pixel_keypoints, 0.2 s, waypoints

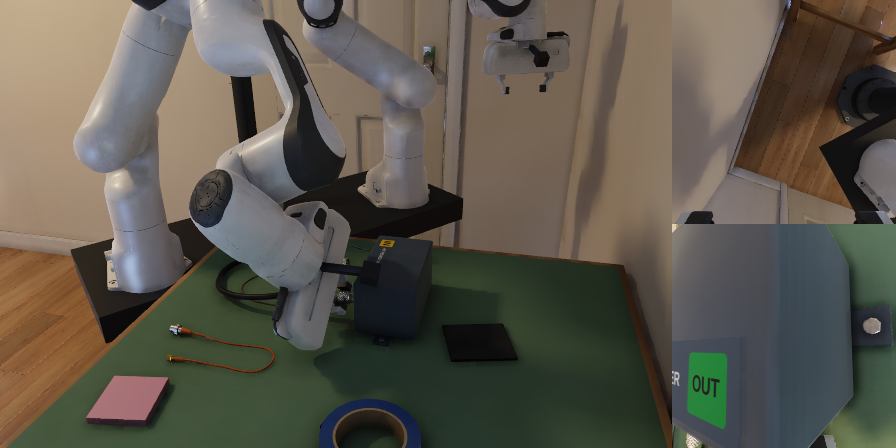R 8 108 825, 55 50 67, -23 86 -46, 24. L 456 -329 1324, 5 96 28, -100 6 -3, 80. Camera 495, -4 -90 -43

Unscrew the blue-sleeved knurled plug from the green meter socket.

R462530517506595498503612507 L688218500
